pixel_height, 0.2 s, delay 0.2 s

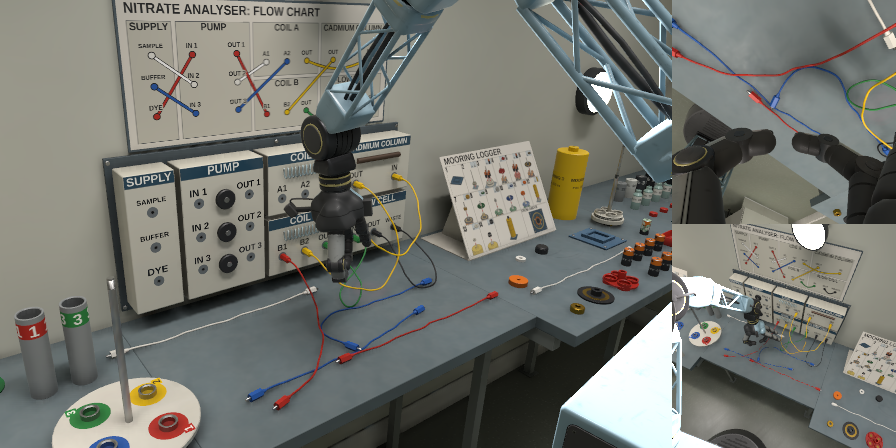R 32 489 980, 12 99 0, 17 -2 98, 16, tips 0 -21 158, 30 124 157, 0 19 160, -30 124 157. Base. Camera 652, 1 37 93, 100 -3 0

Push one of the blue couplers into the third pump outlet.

R343311078502539494499t500500500i500500500m500500500r500500500 B500500500
